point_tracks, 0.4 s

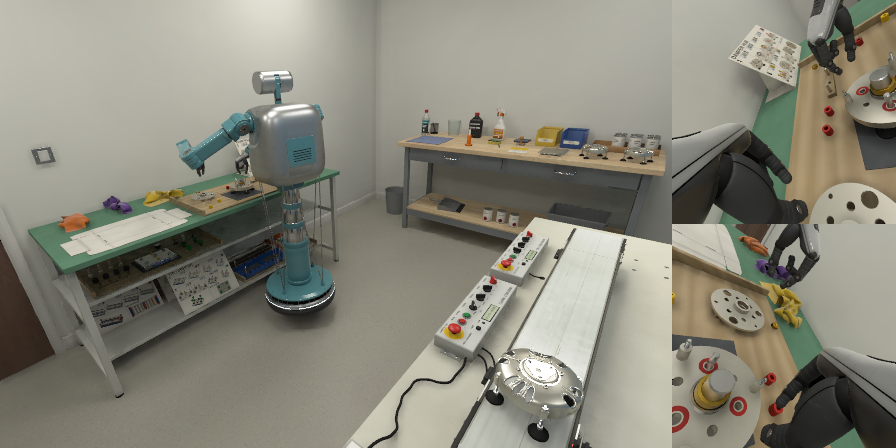R -627 -348 2359, 5 91 41, -100 3 4, 12, tips 15 27 125, 15 66 126, 6 43 74. L -854 -319 2220, 4 91 40, -11 41 -91, 12, tips 16 -27 124, 16 -66 125, 6 -44 75. Base. Camera 739, -4 -91 -41
0: (239.2, 153.6, 2.310)
1: (244.3, 171.2, 2.358)
2: (239.6, 171.4, 2.360)
3: (0.015, 0.027, 0.125)
4: (0.015, 0.066, 0.126)
5: (0.006, 0.043, 0.074)
10: (196.5, 153.9, 2.172)
11: (199.2, 173.4, 2.206)
12: (201.5, 172.0, 2.235)
13: (0.016, -0.027, 0.124)
14: (0.016, -0.066, 0.125)
15: (0.006, -0.044, 0.075)
base: (0.000, 0.000, 0.000)

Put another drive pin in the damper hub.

0: (247.0, 152.9, 2.407)
1: (251.8, 169.8, 2.455)
2: (247.2, 170.0, 2.457)
3: (0.015, 0.028, 0.125)
10: (196.5, 153.8, 2.172)
11: (199.2, 173.4, 2.206)
12: (201.5, 172.0, 2.235)
14: (0.014, -0.066, 0.126)
